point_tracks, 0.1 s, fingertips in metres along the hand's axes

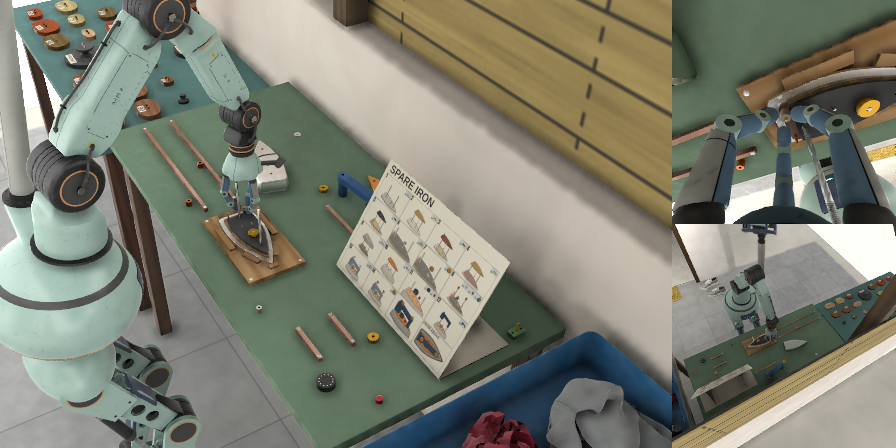R -224 -47 1953, -2 82 57, -36 53 -77, 18, tips 0 -16 146, 16 9 147, -15 8 147. Base. Camera 1246, 0 -78 -63
0: (241.5, 161.4, 1.885)
1: (247.0, 199.9, 1.968)
2: (240.2, 207.8, 1.939)
3 thumb: (0.000, -0.016, 0.146)
4 index: (0.016, 0.009, 0.147)
5 middle: (-0.015, 0.008, 0.147)
base: (0.000, 0.000, 0.000)

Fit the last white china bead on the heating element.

0: (241.5, 161.5, 1.885)
1: (247.3, 199.6, 1.969)
2: (239.8, 208.2, 1.937)
3 thumb: (0.000, -0.018, 0.147)
4 index: (0.017, 0.009, 0.147)
5 middle: (-0.017, 0.010, 0.147)
